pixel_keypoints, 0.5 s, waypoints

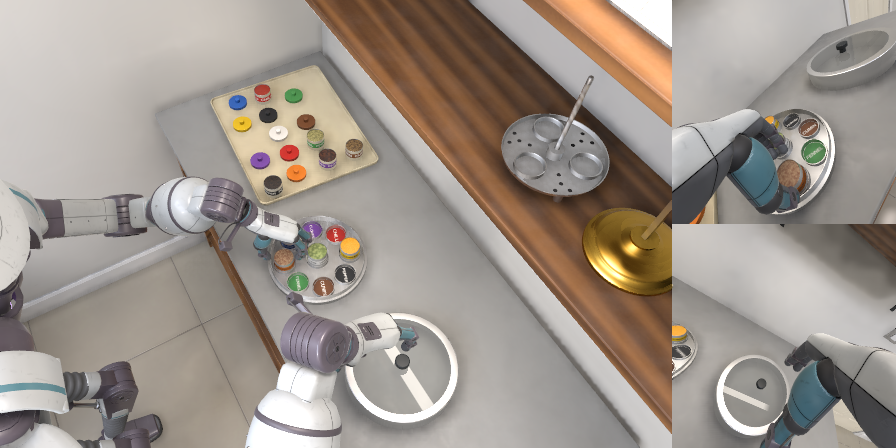R 66 249 1126, 0 54 84, 92 -34 21, 119, tips 21 -14 152, 30 130 154, 6 130 155. L -136 75 1478, 1 54 84, -100 9 -5, 60, tips 22 -18 153, 30 -98 154, 5 -99 154. Base. Camera 1353, 0 -54 -84

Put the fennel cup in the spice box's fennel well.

R536653500 L452429513439475510472466514t500505500i500496500m500497500 B500500500
